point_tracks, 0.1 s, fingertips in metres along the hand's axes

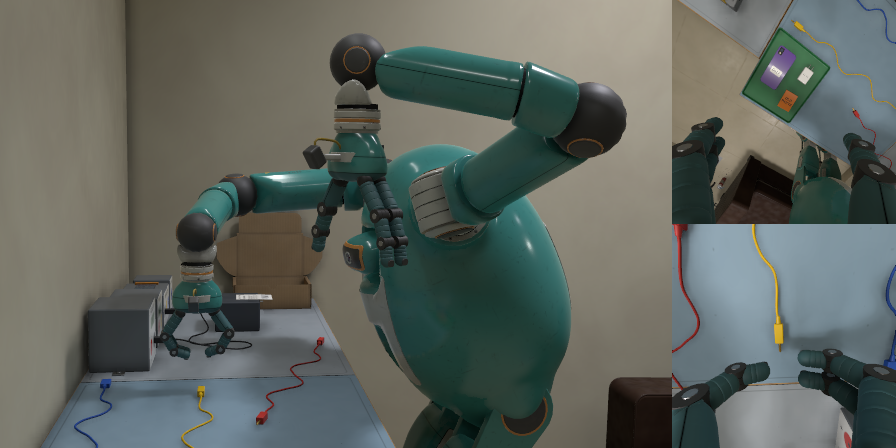R -257 248 1427, -1 99 11, -99 0 -14, 26, tips 0 -22 129, 12 21 130, -12 21 130. L 24 30 990, -2 99 10, -63 -9 77, 126, tips 0 75 145, 12 -74 147, -12 -74 147. Base. Camera 1224, 1 -99 -10
0: (196.1, 292.9, 1.414)
1: (209.2, 356.0, 1.431)
2: (184.0, 356.7, 1.424)
3 thumb: (0.000, -0.022, 0.129)
4 index: (0.012, 0.021, 0.130)
5 middle: (-0.012, 0.021, 0.130)
10: (355.5, 153.0, 0.978)
11: (318.5, 240.2, 1.046)
12: (392.7, 253.3, 0.934)
13 thumb: (0.000, 0.075, 0.145)
14 index: (0.012, -0.074, 0.147)
15 middle: (-0.012, -0.074, 0.147)
base: (0.000, 0.000, 0.000)

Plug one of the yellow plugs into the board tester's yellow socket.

0: (200.1, 300.7, 1.394)
1: (213.5, 364.6, 1.410)
2: (187.8, 365.4, 1.404)
10: (355.3, 153.3, 0.977)
11: (318.3, 240.4, 1.046)
12: (392.5, 253.7, 0.934)
